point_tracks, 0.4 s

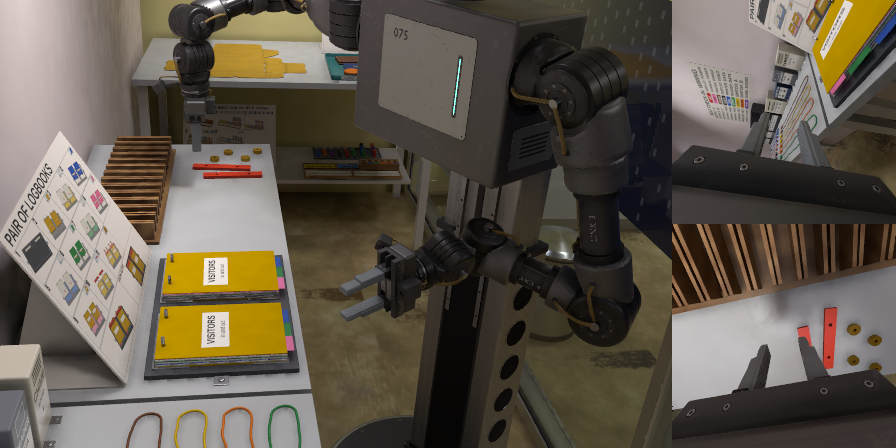R -335 -196 1790, -5 89 46, -15 -46 87, 40. L 21 123 1182, -82 31 -48, 3 86 50, 40. Base. Camera 1616, 5 -89 -46
0: (194.2, 93.5, 1.735)
1: (195.8, 146.4, 1.764)
2: (196.1, 137.3, 1.816)
10: (406.8, 274.3, 1.240)
11: (348.8, 315.4, 1.197)
12: (347.9, 284.8, 1.167)
base: (0.000, 0.000, 0.000)

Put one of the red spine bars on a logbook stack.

0: (222.2, 99.6, 1.779)
1: (223.6, 151.1, 1.807)
2: (222.8, 142.1, 1.860)
10: (406.7, 274.4, 1.240)
11: (348.7, 315.5, 1.197)
12: (347.8, 284.9, 1.167)
